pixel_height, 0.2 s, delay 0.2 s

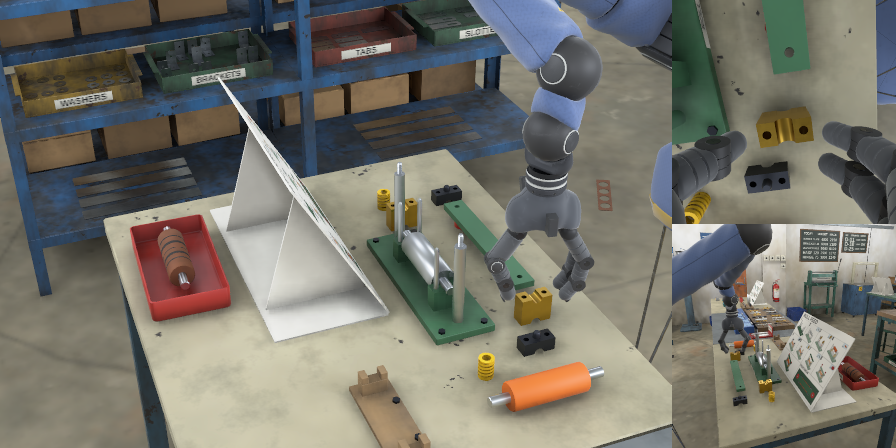R 279 966 1324, -1 100 0, 99 1 13, 65, tips 0 -44 176, 15 43 178, -15 43 178. Base. Camera 1034, -2 54 84, 100 3 0

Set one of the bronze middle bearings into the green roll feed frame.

R534300039500500500501t500500500i500500500m500500500
